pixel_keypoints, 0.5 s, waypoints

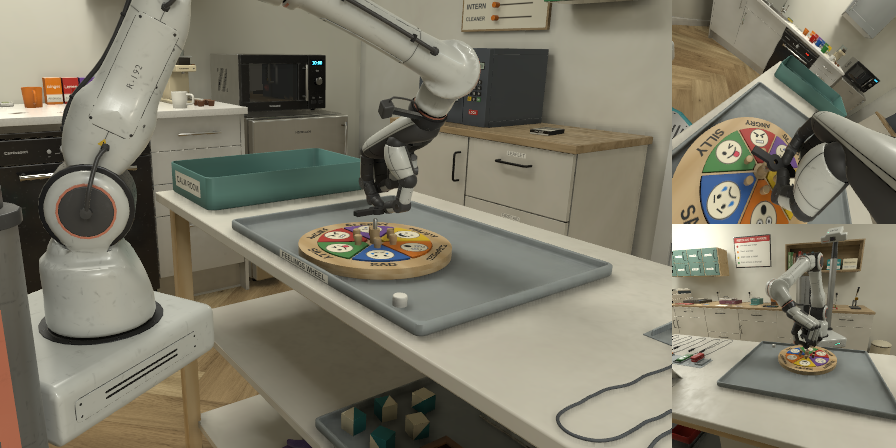R 91 -21 1106, 0 96 28, -52 -24 82, 0, tips 24 51 154, 26 79 156, 9 64 89, -15 61 79, -31 59 72. Base. Camera 366, 1 -96 -28

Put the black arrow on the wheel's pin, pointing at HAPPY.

R548388501550486499544483499t502509496i502490494m500500500r500500500l501500500
